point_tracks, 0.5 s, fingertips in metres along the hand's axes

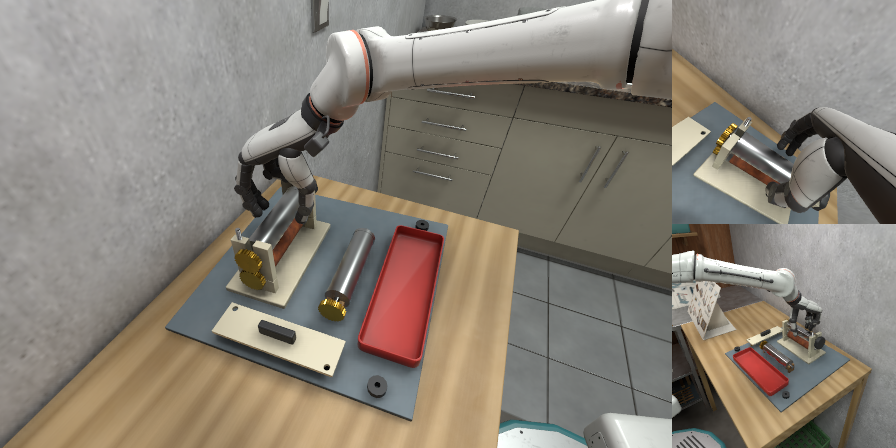R -103 -27 639, 0 74 67, -94 -23 26, 62, tips 22 25 176, 34 108 178, 9 108 178, -14 57 94, -30 56 84. Base. Camera 532, 0 -74 -67
0: (270.7, 150.4, 0.558)
1: (299.3, 213.2, 0.628)
2: (259.0, 203.3, 0.649)
3 thumb: (0.022, 0.025, 0.176)
4 index: (0.034, 0.108, 0.178)
5 middle: (0.009, 0.108, 0.178)
6 ring: (-0.014, 0.057, 0.094)
7 little: (-0.030, 0.056, 0.084)
base: (0.000, 0.000, 0.000)

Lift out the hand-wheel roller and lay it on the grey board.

0: (271.9, 157.7, 0.568)
1: (295.7, 217.8, 0.640)
2: (263.9, 209.8, 0.657)
3 thumb: (0.022, 0.031, 0.176)
4 index: (0.034, 0.098, 0.178)
5 middle: (0.009, 0.098, 0.178)
